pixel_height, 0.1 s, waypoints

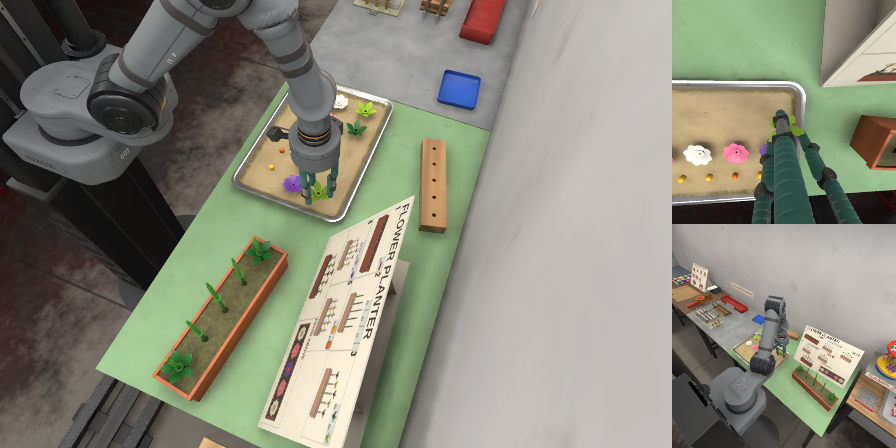R -21 805 526, 1 100 0, 36 0 -93, 44. Base. Camera 871, 3 88 48, 100 -3 0

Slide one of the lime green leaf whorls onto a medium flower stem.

R302197116500508500492 B500500500
